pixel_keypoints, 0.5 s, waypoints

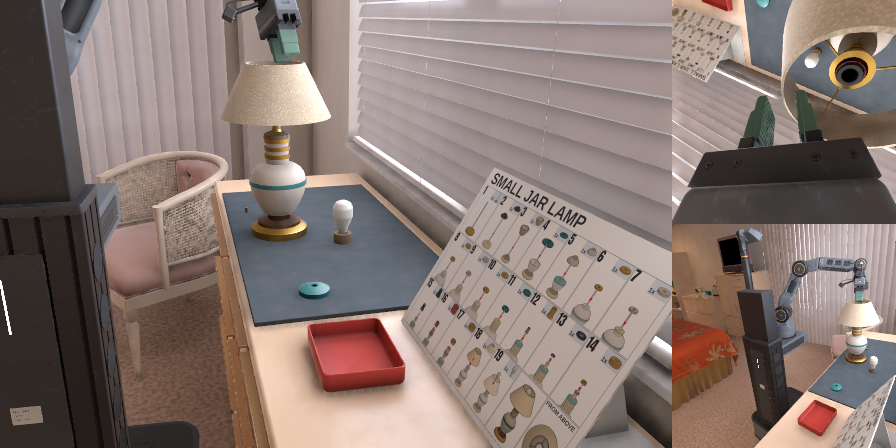R -104 -356 1253, 24 97 -7, -49 18 85, 28. Base. Camera 498, 0 -94 -33

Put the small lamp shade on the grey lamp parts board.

R441195498 B500500500
